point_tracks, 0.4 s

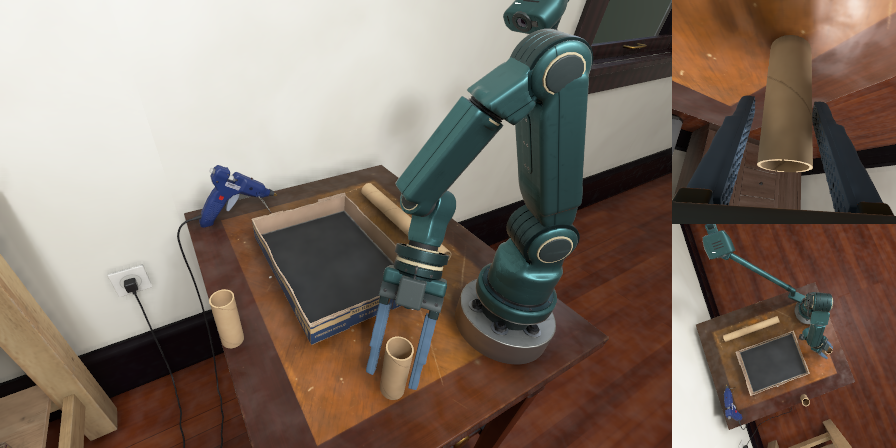R 78 200 480, -22 97 5, 93 23 -29, 47. Camera 1108, 1 -80 -60
0: (412.7, 284.9, 0.474)
1: (368.6, 361.5, 0.489)
2: (416.7, 378.6, 0.470)

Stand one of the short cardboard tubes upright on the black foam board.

0: (413.6, 280.8, 0.469)
1: (374.6, 360.2, 0.482)
2: (411.6, 373.3, 0.467)
